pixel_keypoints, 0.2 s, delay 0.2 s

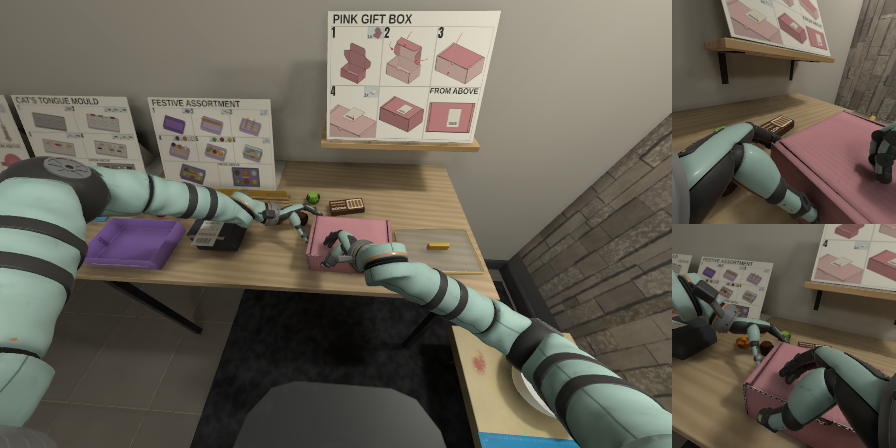R -23 72 548, -60 47 65, 10 -76 64, 47, tips 15 11 105, 18 71 106, 4 70 105. L -62 11 644, 70 66 28, -42 69 -58, 80, tips 13 7 104, 18 -85 105, 4 -86 105. Base. Head 4 42. Camera 558, -1 -65 -76

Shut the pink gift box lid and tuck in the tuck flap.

R523500467488550475491520469t498502500i500498500m500498501 L440452490464513494480480487t500500500i500500500m500500500 B500500500
